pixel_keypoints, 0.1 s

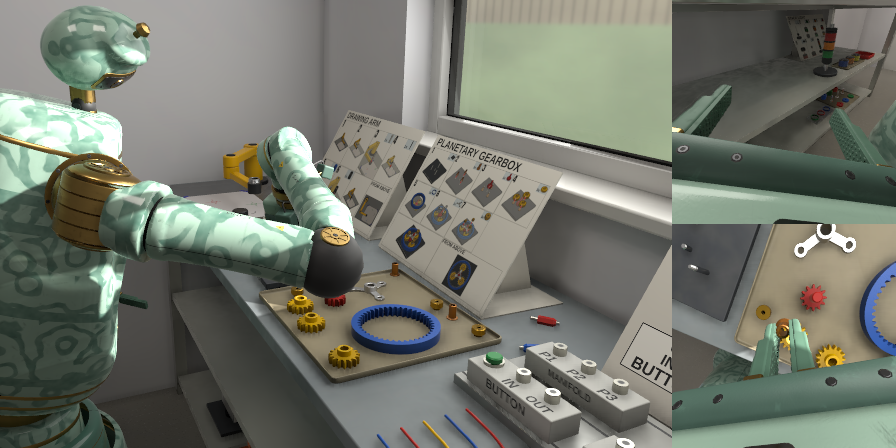R -56 54 1174, 15 82 55, 87 15 -46, 13. L -487 224 1479, 95 17 -28, -33 51 -80, 110. Base. Camera 1276, 1 -95 -30

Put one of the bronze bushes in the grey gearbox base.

R450449547457525542466528547 L250625500 B500500500
